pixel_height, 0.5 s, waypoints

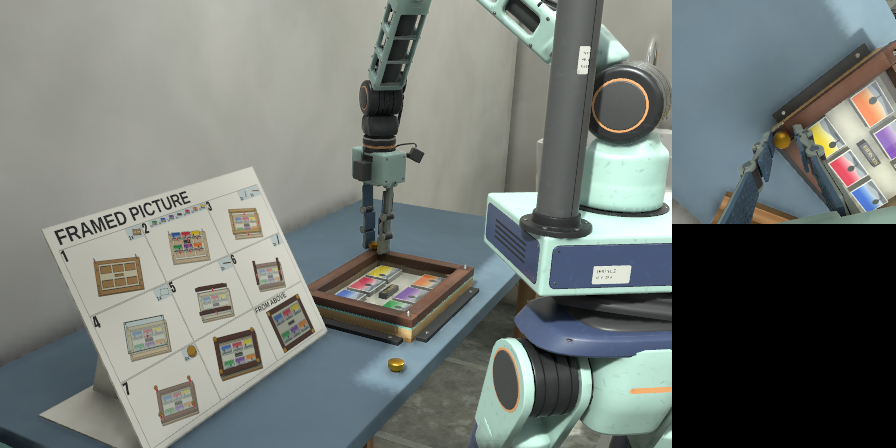R 89 454 1393, 1 100 0, 61 0 -79, 32. Base. Camera 516, 1 29 96, 100 -2 0

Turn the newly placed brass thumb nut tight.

R375239062499363500501 B500500500
